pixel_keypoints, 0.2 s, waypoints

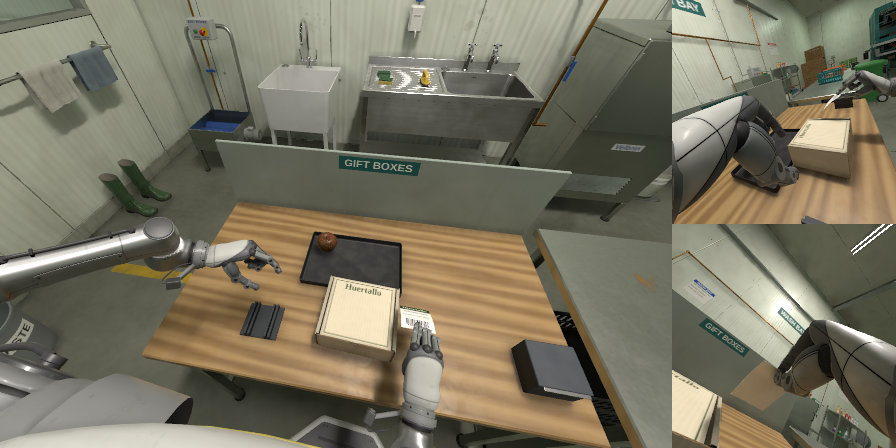R 187 240 587, 30 -39 87, 8 -90 -43, 0, tips 17 43 133, 18 54 135, 7 49 68, -11 47 60. L -179 137 655, 54 68 50, -78 62 1, 35, tips 13 -15 134, 16 -86 136, 7 -47 81, -11 -44 72. Camera 779, 0 -68 -73

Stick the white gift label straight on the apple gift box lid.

R551707529556644524557635524t500510497i502488495m500500501r500500500 L394534500422587500436570500t500500500i500500500m500500500r500500500
